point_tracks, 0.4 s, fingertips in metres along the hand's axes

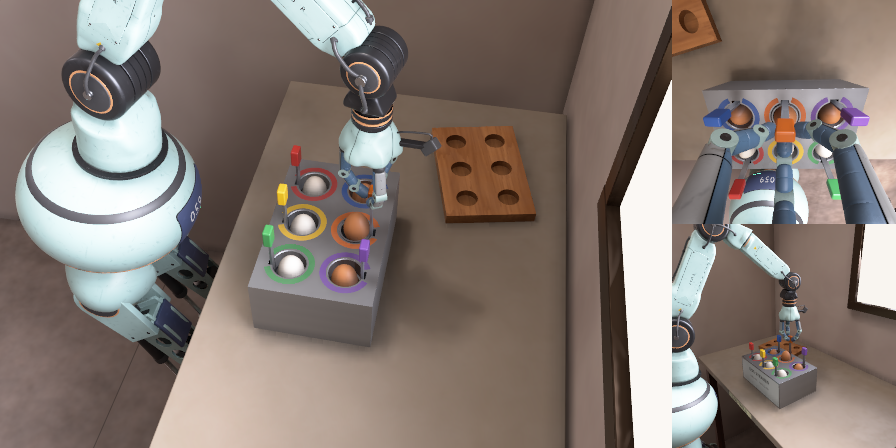R 51 -52 1206, 0 65 76, -67 56 -48, 11, tips 0 -17 146, 16 11 146, -4 3 145. Base. Camera 1088, -1 -66 -75
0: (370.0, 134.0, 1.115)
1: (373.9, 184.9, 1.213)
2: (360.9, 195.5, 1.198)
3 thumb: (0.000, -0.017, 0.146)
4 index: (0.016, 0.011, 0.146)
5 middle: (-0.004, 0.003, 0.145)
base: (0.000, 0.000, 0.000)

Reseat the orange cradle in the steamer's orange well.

0: (369.2, 138.7, 1.122)
1: (370.8, 190.8, 1.218)
2: (362.6, 197.5, 1.208)
3 thumb: (0.000, -0.002, 0.139)
4 index: (-0.002, -0.004, 0.135)
5 middle: (0.010, -0.005, 0.135)
